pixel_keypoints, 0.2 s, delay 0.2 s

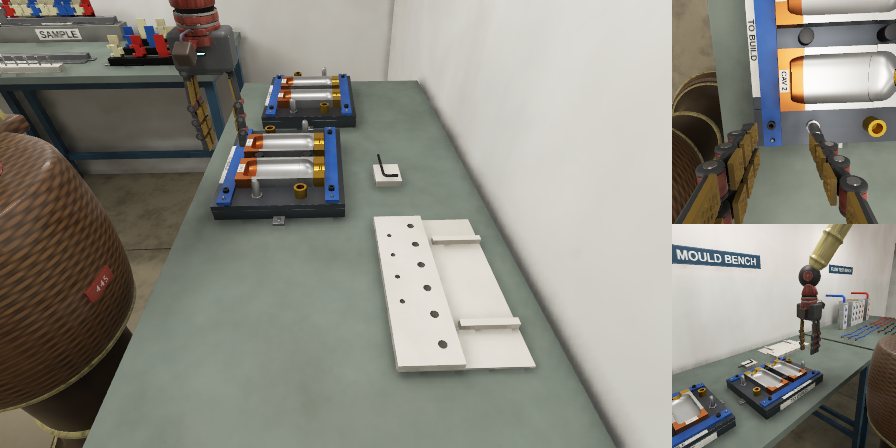R -207 -165 659, 0 75 67, 100 -2 2, 49. Camera 481, -1 -74 -67

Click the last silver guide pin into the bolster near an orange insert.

R329201465316313468384312470
